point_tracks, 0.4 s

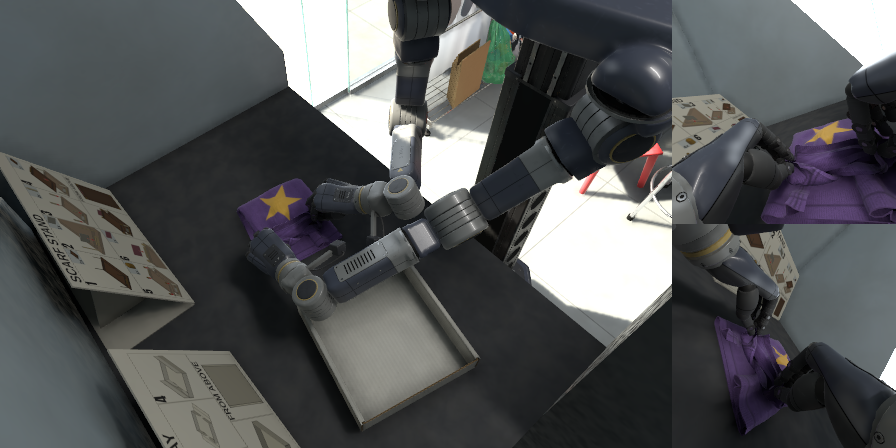R -41 -19 1161, -34 29 89, -91 -34 -23, 0, tips 15 39 125, 21 51 126, 4 51 126, -13 47 122, -28 49 109. L -146 40 1128, -18 -4 98, 69 70 16, 0, tips 15 -39 124, 22 -52 126, 6 -49 125, -13 -47 121, -28 -49 110. Base. Camera 1738, -4 -58 -82
0: (335.0, 197.4, 1.054)
1: (321.2, 216.3, 1.164)
2: (313.2, 213.3, 1.159)
3: (0.015, 0.039, 0.125)
4: (0.021, 0.051, 0.126)
5: (0.004, 0.051, 0.126)
6: (-0.013, 0.047, 0.122)
7: (-0.028, 0.049, 0.109)
10: (273.0, 245.4, 1.010)
11: (272.8, 243.9, 1.129)
12: (266.4, 237.7, 1.126)
13: (0.015, -0.039, 0.124)
14: (0.022, -0.052, 0.126)
15: (0.006, -0.049, 0.125)
16: (-0.013, -0.047, 0.121)
17: (-0.028, -0.049, 0.110)
base: (0.000, 0.000, 0.000)

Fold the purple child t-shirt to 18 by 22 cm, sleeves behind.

0: (334.2, 194.3, 1.053)
1: (327.5, 217.3, 1.166)
2: (306.8, 209.4, 1.155)
3: (0.015, 0.021, 0.124)
4: (0.021, 0.072, 0.126)
5: (0.004, 0.068, 0.125)
6: (-0.012, 0.070, 0.122)
7: (-0.028, 0.073, 0.109)
10: (270.7, 242.4, 1.008)
11: (276.6, 247.8, 1.129)
12: (260.4, 232.0, 1.123)
13: (0.015, -0.021, 0.124)
14: (0.021, -0.070, 0.125)
15: (0.004, -0.070, 0.125)
16: (-0.013, -0.072, 0.122)
17: (-0.028, -0.071, 0.110)
